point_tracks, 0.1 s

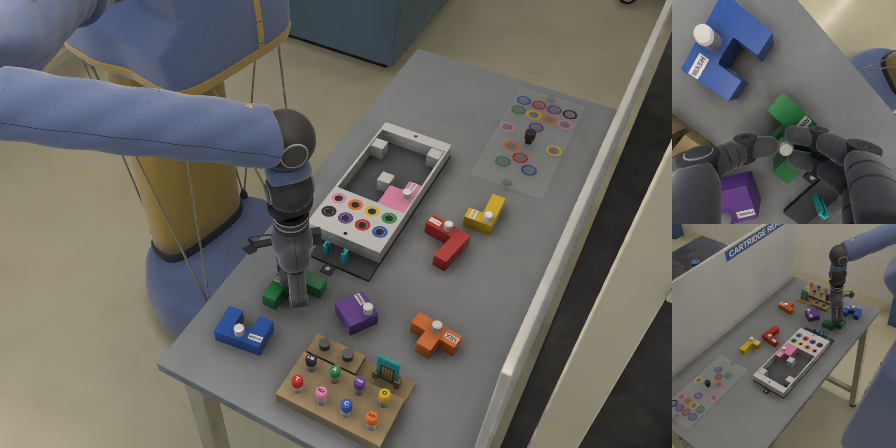R -77 115 1295, -2 65 76, -19 -75 63, 8, tips 0 -18 159, 15 10 160, -15 15 160. Base. Camera 1916, 1 -68 -74
0: (291.2, 244.8, 1.204)
1: (294.3, 291.9, 1.286)
2: (292.0, 279.6, 1.304)
3: (0.000, -0.018, 0.159)
4: (0.015, 0.010, 0.160)
5: (-0.015, 0.015, 0.160)
base: (0.000, 0.000, 0.000)

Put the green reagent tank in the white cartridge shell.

0: (291.2, 244.6, 1.203)
1: (293.9, 289.9, 1.288)
2: (292.3, 281.1, 1.300)
3: (0.000, -0.012, 0.156)
4: (0.015, 0.008, 0.158)
5: (-0.015, 0.009, 0.158)
